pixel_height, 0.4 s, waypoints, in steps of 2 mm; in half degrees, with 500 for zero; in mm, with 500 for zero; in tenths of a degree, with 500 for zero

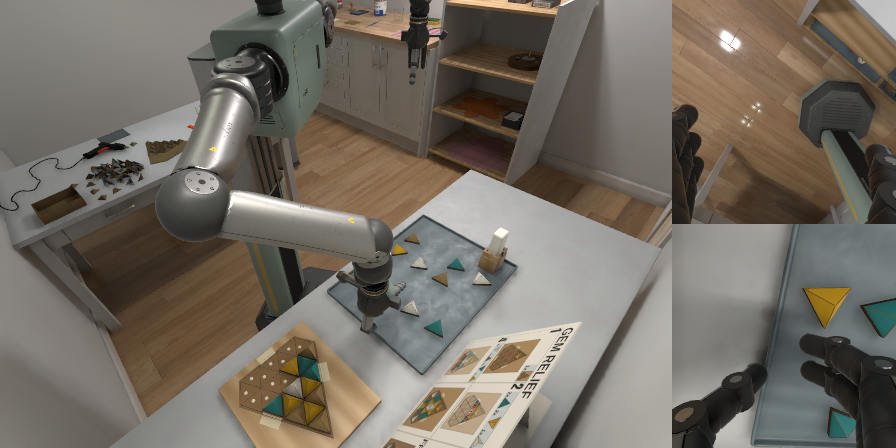R 45 733 457, 5 99 11, 51 -13 85, 26, tips 0 -22 145, 23 21 147, 0 21 146, -23 102 129. L 247 459 1272, 0 100 0, -26 0 -96, 126, tips 0 76 145, 23 -74 147, 0 -74 147, -23 -74 147. Base. Camera 1653, -5 68 73, 100 7 0

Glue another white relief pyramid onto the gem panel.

R416298455488499506501t500501500i500500499m500500500r500499501 L414071597500500500500 B500500500
